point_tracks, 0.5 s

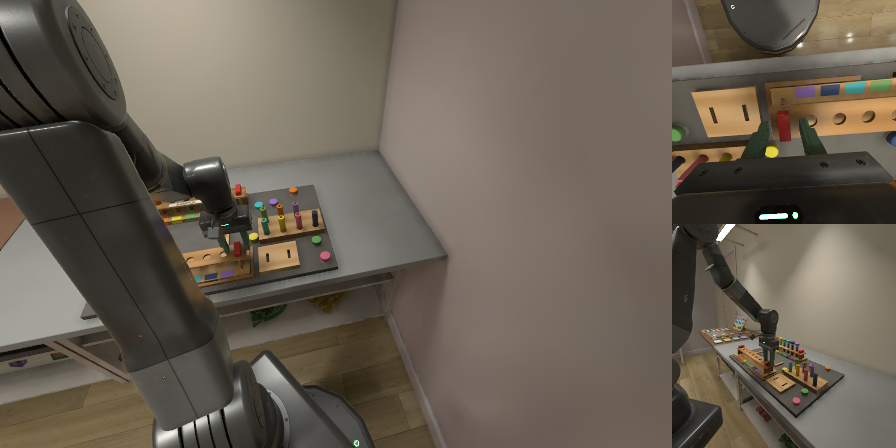R -262 60 726, 0 70 71, -97 17 -17, 42. Base. Camera 654, 0 -70 -71
0: (222.9, 212.6, 0.641)
1: (247.9, 243.6, 0.732)
2: (223.7, 247.8, 0.721)
base: (0.000, 0.000, 0.000)

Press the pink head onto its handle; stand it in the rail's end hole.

0: (242.4, 196.9, 0.611)
1: (265.9, 231.2, 0.701)
2: (241.0, 235.5, 0.691)
